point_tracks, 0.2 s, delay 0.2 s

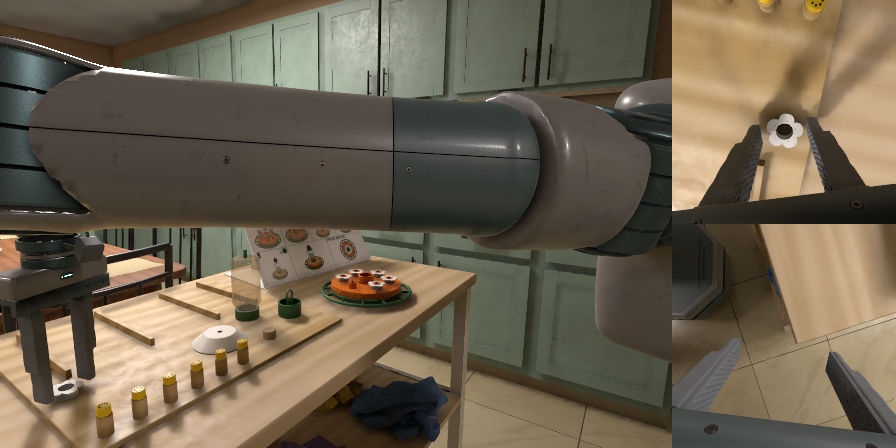R 423 -39 1105, -20 98 6, -46 -15 87, 97. L -370 215 555, 0 99 16, -32 15 -94, 50. Base. Camera 1154, 0 -99 -17
0: (500.1, 165.2, 1.098)
1: (508.0, 211.3, 1.054)
2: (473.7, 206.2, 1.156)
10: (54.9, 296.0, 0.536)
11: (39.2, 393.9, 0.522)
12: (87.5, 367.3, 0.588)
base: (0.000, 0.000, 0.000)

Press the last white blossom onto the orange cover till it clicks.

0: (500.1, 165.2, 1.098)
1: (508.0, 211.2, 1.054)
2: (473.8, 206.2, 1.155)
10: (55.4, 299.9, 0.536)
11: (39.6, 397.8, 0.523)
12: (87.9, 370.7, 0.589)
